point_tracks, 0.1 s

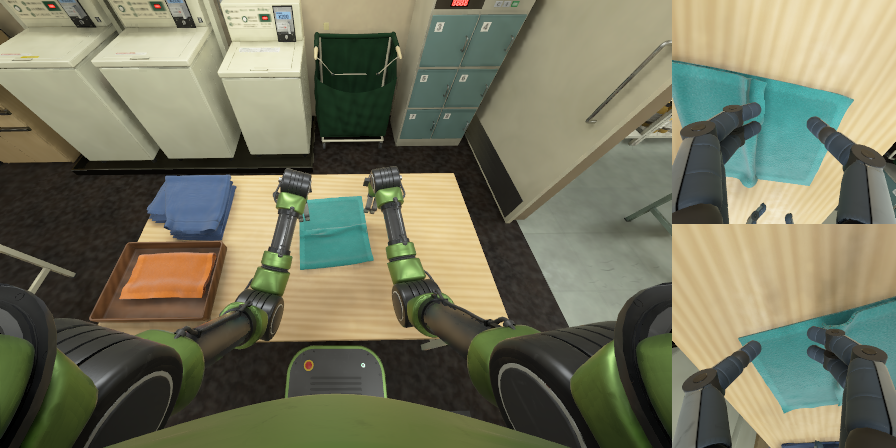R 130 -83 927, -10 48 87, -13 86 -49, 50, tips 0 -34 145, 12 33 147, -12 33 147. L -121 -51 883, 1 53 85, -19 -83 52, 50, tips 0 34 145, 12 -33 146, -12 -33 147. Base. Head 0 57. Camera 1622, 0 -53 -85
0: (376.2, 182.3, 0.822)
1: (368.9, 194.3, 0.944)
2: (367.8, 209.2, 0.910)
3: (0.000, -0.034, 0.145)
4: (0.012, 0.033, 0.147)
5: (-0.012, 0.033, 0.147)
10: (297.6, 188.1, 0.781)
11: (301.0, 201.8, 0.901)
12: (303.3, 217.1, 0.864)
13: (0.000, 0.034, 0.145)
14: (0.012, -0.033, 0.146)
15: (-0.012, -0.033, 0.147)
base: (0.000, 0.000, 0.000)
head: (-0.002, 0.999)

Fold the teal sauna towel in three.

0: (375.0, 182.1, 0.824)
1: (368.1, 193.9, 0.946)
2: (367.0, 209.3, 0.911)
3: (0.000, -0.036, 0.145)
4: (0.012, 0.035, 0.147)
5: (-0.012, 0.035, 0.147)
10: (297.8, 187.6, 0.784)
11: (301.1, 201.2, 0.905)
12: (303.5, 216.8, 0.867)
13: (0.000, 0.036, 0.145)
14: (0.012, -0.035, 0.146)
15: (-0.012, -0.035, 0.147)
